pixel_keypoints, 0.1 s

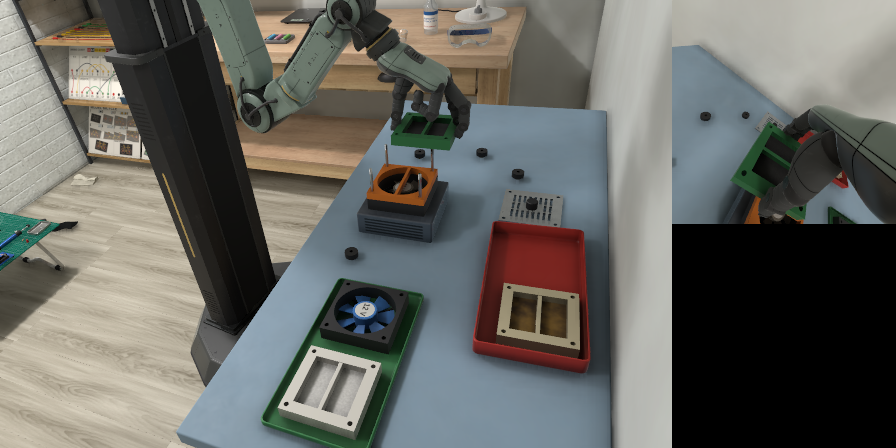R 176 -192 974, 13 80 59, 92 13 -37, 107, tips 19 -5 149, 31 122 150, 8 120 150, -13 52 67. Camera 623, -12 -79 -60

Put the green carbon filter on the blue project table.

R605248529578334524634338531t502547499i499480504m500478499r500500500
